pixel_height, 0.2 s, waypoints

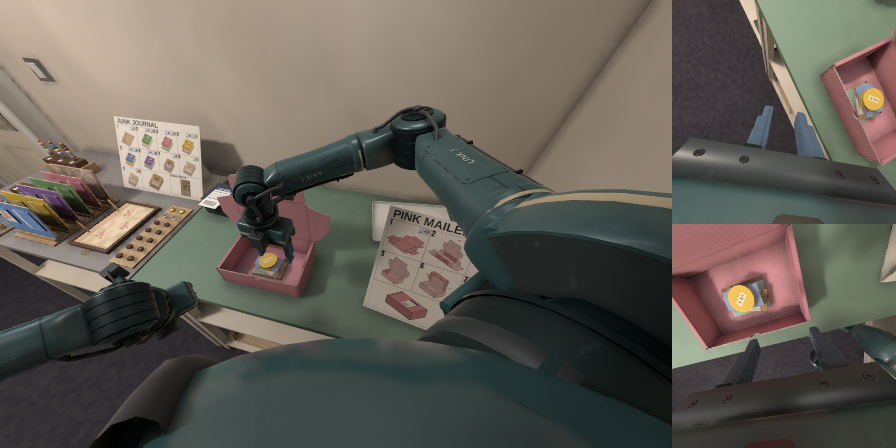R -150 454 333, 1 100 2, 96 0 -29, 67. L -333 464 195, -31 87 37, 78 1 62, 30. Base. Head -33 46. Camera 632, 0 72 69, 100 0 0

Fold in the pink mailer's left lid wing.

R274254177501500500500 L176310168 B514537456 E501500
